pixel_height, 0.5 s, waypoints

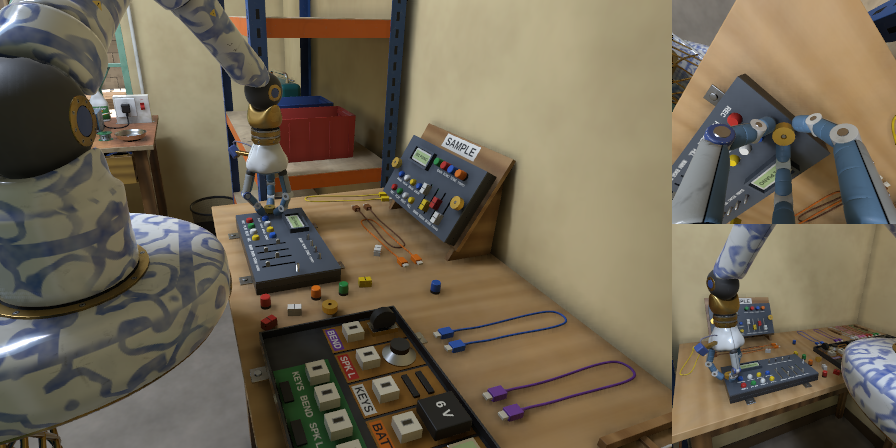R -141 385 882, 0 100 0, 85 0 52, 23, tips 0 -19 146, 18 9 146, -17 9 146. Base. Camera 426, 1 43 90, 100 -1 0

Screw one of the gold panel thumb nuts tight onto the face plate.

R269206043500501500480t500516493i477488487m520489489 B500500500
